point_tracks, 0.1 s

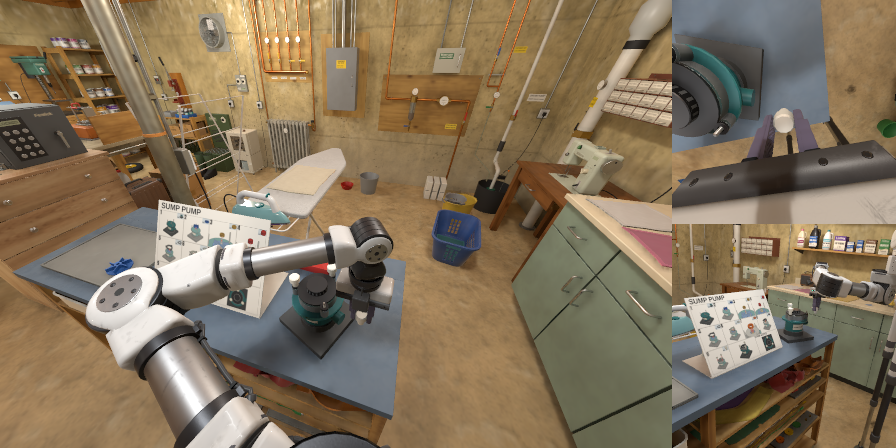R 59 211 520, 0 82 57, 95 18 -26, 26. Base. Camera 628, 0 -82 -57
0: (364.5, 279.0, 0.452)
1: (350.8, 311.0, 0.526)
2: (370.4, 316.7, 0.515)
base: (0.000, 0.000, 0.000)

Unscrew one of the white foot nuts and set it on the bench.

0: (372.8, 292.1, 0.464)
1: (361.9, 319.3, 0.544)
2: (374.1, 329.7, 0.523)
